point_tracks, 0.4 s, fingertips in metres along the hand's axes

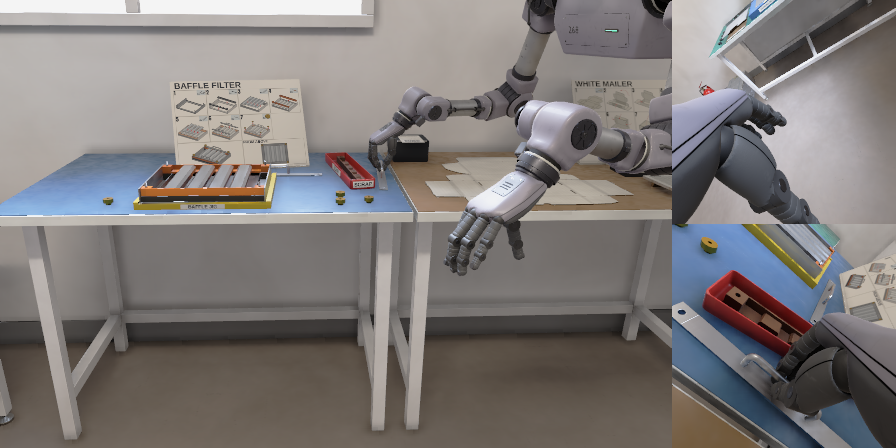R 141 -175 1690, -1 94 34, -99 4 -13, 0, tips 16 43 123, 21 55 125, 5 52 124, -11 50 122, -29 53 108. L 233 51 856, -1 94 34, 95 -10 29, 96, tips 15 12 123, 26 -105 124, 5 -106 125, -16 -106 122, -40 -102 103. Base. Camera 1225, 1 -94 -34
0: (382.5, 126.7, 1.649)
1: (384.3, 165.7, 1.691)
2: (377.9, 165.9, 1.688)
3 thumb: (0.016, 0.043, 0.123)
4 index: (0.021, 0.055, 0.125)
5 middle: (0.005, 0.052, 0.124)
6 ring: (-0.011, 0.050, 0.122)
7 little: (-0.029, 0.053, 0.108)
10: (493.3, 181.1, 0.815)
11: (517.2, 251.6, 0.872)
12: (451.8, 260.2, 0.839)
13 thumb: (0.015, 0.012, 0.123)
14 index: (0.026, -0.105, 0.124)
15 middle: (0.005, -0.106, 0.125)
16 ring: (-0.016, -0.106, 0.122)
17 little: (-0.040, -0.102, 0.103)
base: (0.000, 0.000, 0.000)

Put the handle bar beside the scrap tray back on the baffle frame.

0: (382.8, 121.4, 1.643)
1: (384.5, 160.7, 1.686)
2: (378.1, 160.9, 1.683)
3 thumb: (0.017, 0.052, 0.119)
4 index: (0.020, 0.048, 0.123)
5 middle: (0.005, 0.051, 0.123)
6 ring: (-0.011, 0.049, 0.121)
10: (493.1, 181.1, 0.815)
11: (517.0, 251.6, 0.873)
12: (451.7, 260.2, 0.839)
